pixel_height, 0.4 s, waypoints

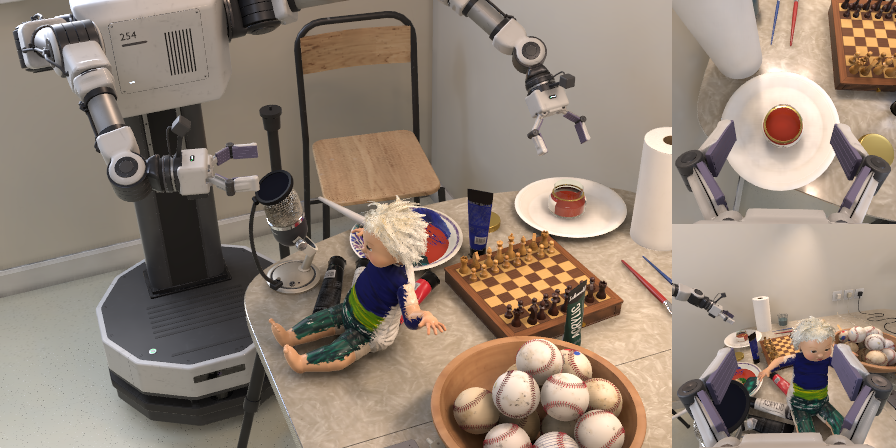R -174 818 1373, 100 0 9, 9 1 -100, 96. L 440 1025 1741, 29 71 -65, -91 0 -41, 96. Camera 1171, -3 57 82, 100 5 0

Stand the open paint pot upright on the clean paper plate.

done
